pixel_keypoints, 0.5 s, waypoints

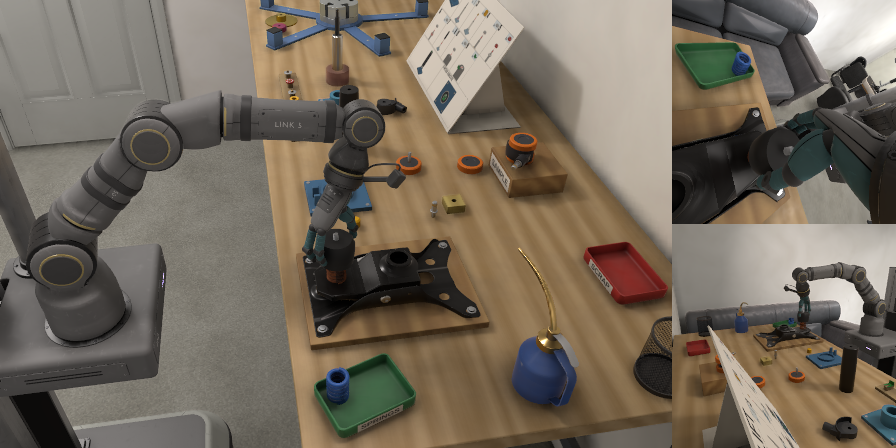R 0 38 1041, 16 67 73, -75 57 -35, 61, tips 12 1 105, 20 75 105, 5 75 105. Base. Camera 817, -1 -77 -64

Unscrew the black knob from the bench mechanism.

R495461493504510504495554495t501519499i499489500m500490499 B500500500
